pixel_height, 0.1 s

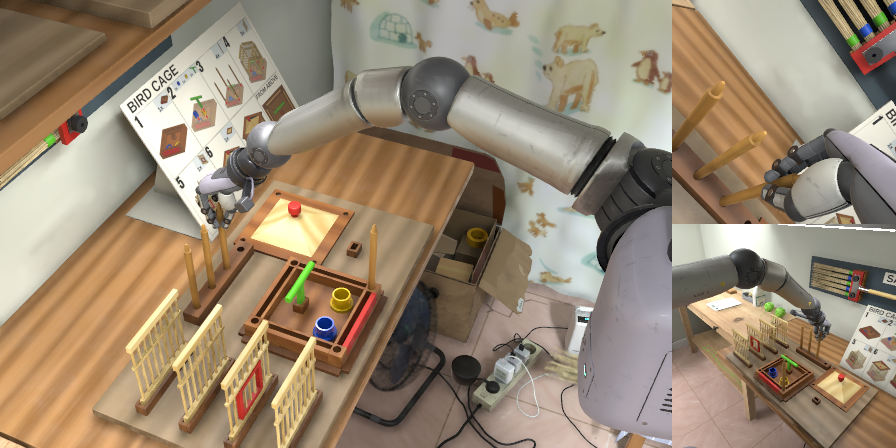R -189 871 973, 0 100 0, -91 0 40, 3, tips 13 30 104, 20 42 105, 5 48 106, -8 31 52. Base. Camera 1019, 0 67 74, 100 0 0

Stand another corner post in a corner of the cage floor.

R219202186500500500497t499508497i499498500m500494498r500500500 B500500500
